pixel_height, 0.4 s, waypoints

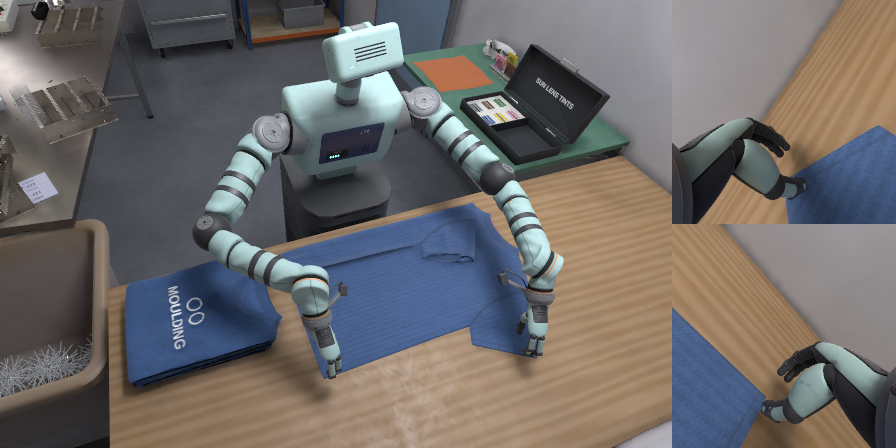R 14 918 388, -1 100 2, 35 2 -94, 37, tips 13 14 104, 18 64 105, 3 64 105. L 486 931 447, 0 100 -6, -2 6 100, 40, tips 13 -13 104, 17 -66 105, 4 -66 105. Base. Camera 985, 2 75 66, 100 -3 0

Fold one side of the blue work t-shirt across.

R327368014498500499501t500499500i500500500m500500500 L517346013507519500501t500500500i500500500m500500500 B500500500
